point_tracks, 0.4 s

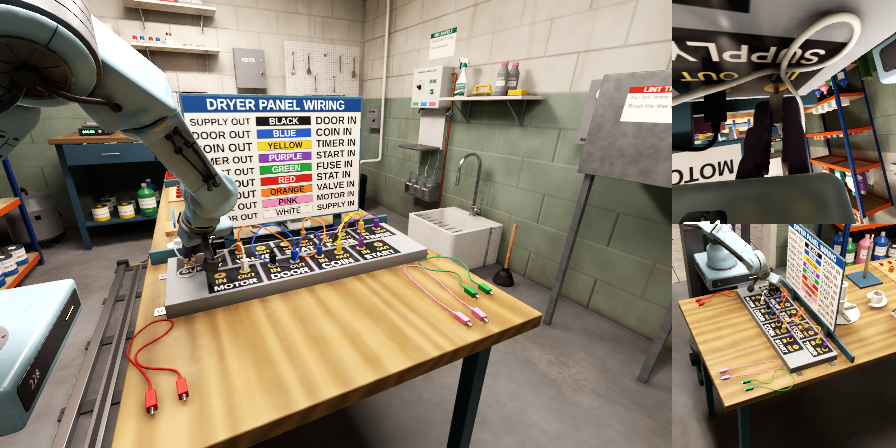R -323 60 691, -49 62 61, -61 26 -75, 11. Base. Camera 358, 1 -94 -35
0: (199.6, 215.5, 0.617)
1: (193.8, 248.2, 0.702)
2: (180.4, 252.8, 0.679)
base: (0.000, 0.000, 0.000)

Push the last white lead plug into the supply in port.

0: (201.1, 226.0, 0.624)
1: (193.0, 258.2, 0.705)
2: (184.3, 261.3, 0.690)
